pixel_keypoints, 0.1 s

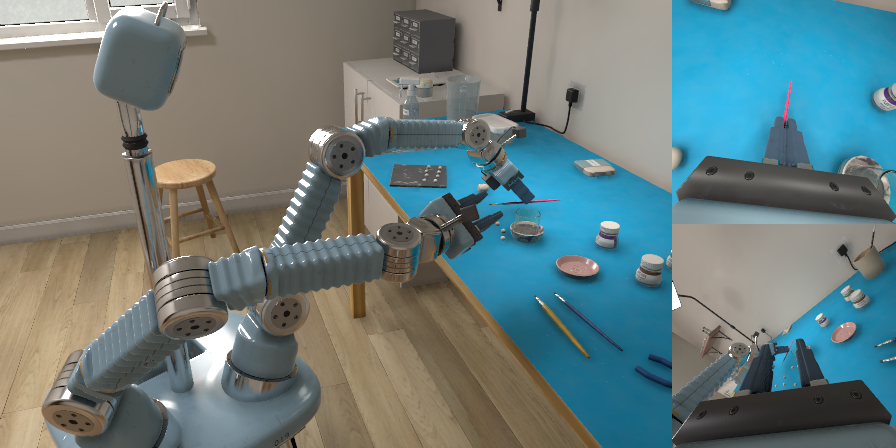R 265 -27 1044, 76 -32 56, 54 80 -27, 34. L 452 -67 1407, 70 60 40, 14 43 -89, 4. Camera 634, -3 -89 -45

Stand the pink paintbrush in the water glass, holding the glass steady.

R603509500 L655394495689449486686445482
